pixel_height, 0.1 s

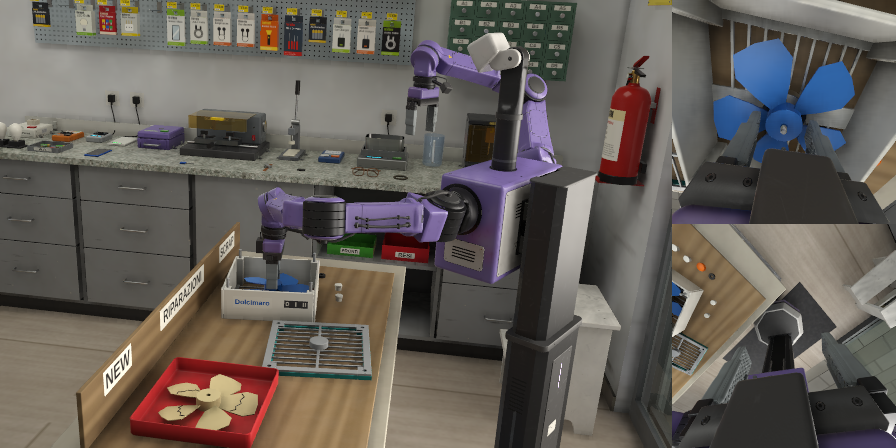R 267 337 2001, 0 100 0, 66 0 75, 94. L -135 709 1691, 0 100 0, 1 0 100, 60. Base. Camera 787, 1 31 95, 100 -5 0

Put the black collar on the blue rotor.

R420128450500500500500 L276264113 B500500500
